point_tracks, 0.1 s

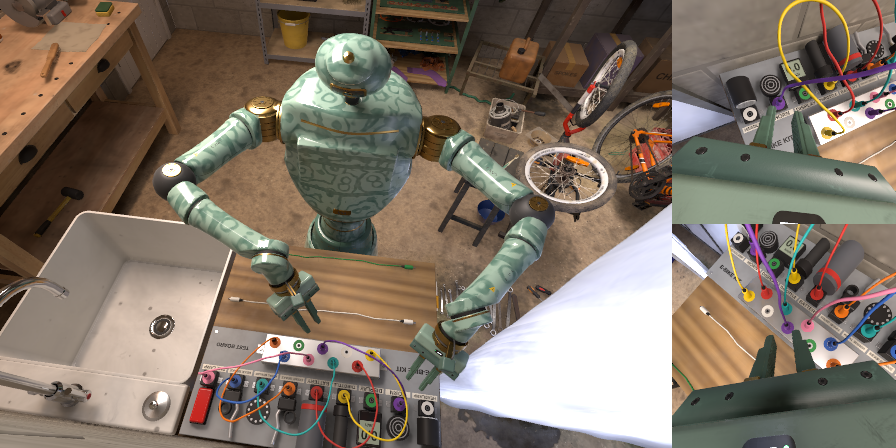R -62 241 849, 39 81 45, -71 57 -41, 23. L 184 350 787, -39 82 41, -77 -54 34, 23. Base. Camera 997, 3 -55 -83
0: (287.7, 286.3, 0.795)
1: (316.2, 315.9, 0.857)
2: (303.0, 328.2, 0.840)
10: (444.2, 342.0, 0.737)
11: (408.3, 371.5, 0.794)
12: (424.6, 384.9, 0.779)
base: (0.000, 0.000, 0.000)

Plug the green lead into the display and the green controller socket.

0: (283.7, 277.4, 0.746)
1: (313.3, 306.1, 0.818)
2: (300.4, 319.7, 0.799)
10: (454.8, 336.4, 0.686)
11: (414.5, 362.2, 0.754)
12: (430.3, 378.1, 0.737)
